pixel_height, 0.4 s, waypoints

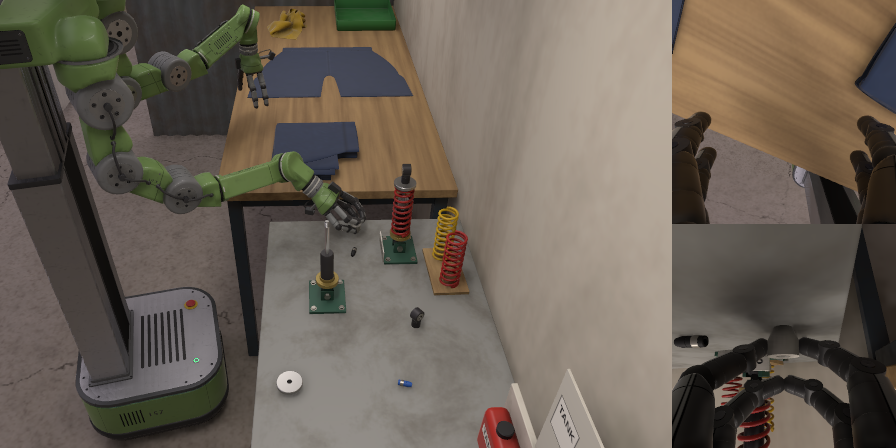R 72 1003 1255, 78 59 -21, 26 0 97, 22, tips 18 -19 146, 18 19 146, -18 6 141, -18 -7 141. L -276 878 1793, 0 100 0, 47 0 -88, 126, tips 18 74 147, 18 -74 147, -18 -74 147, -18 74 147. Base. Camera 1038, 1 63 78, 100 -1 0

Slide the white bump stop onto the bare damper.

R357213069500500500485t500515495i500480493m500495498r500504498 L252094160500501501500
